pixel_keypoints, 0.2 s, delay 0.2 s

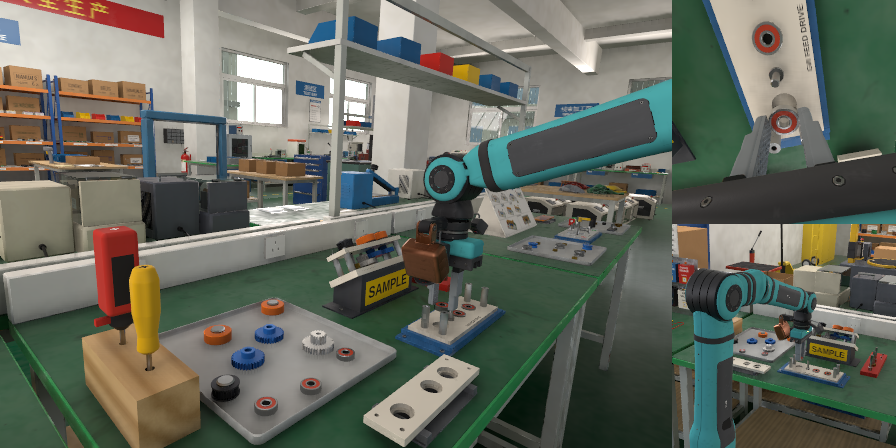R 197 140 738, -4 98 19, 75 15 -65, 29. Camera 340, 4 -98 -19

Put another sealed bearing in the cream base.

R610540507599631495610636520
